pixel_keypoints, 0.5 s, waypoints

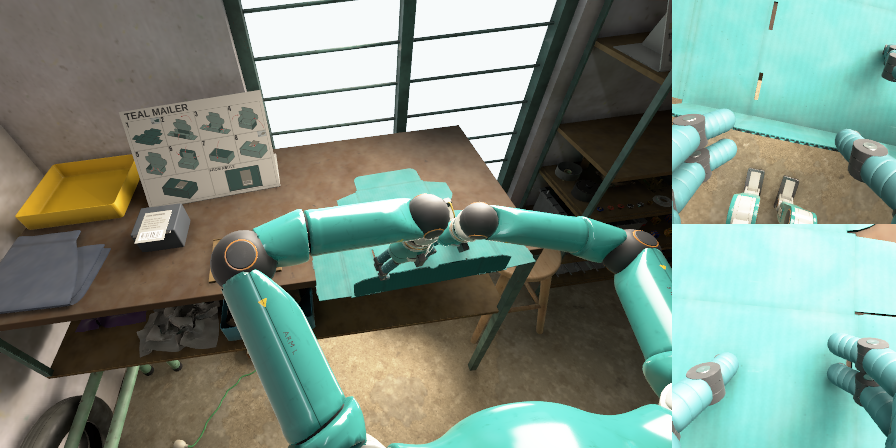R 275 45 925, -3 22 98, 95 -30 10, 61, tips 0 -40 146, 12 38 147, -12 38 146. L 147 93 788, -1 45 89, 94 -29 16, 68, tips 0 44 145, 12 -41 146, -12 -41 147. Base. Camera 1562, -7 -69 -72

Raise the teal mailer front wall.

R619515505591536504616523503t500500500i500500500m500494501 L504512508540521487500536535t500503500i500496500m500496500 B500500500
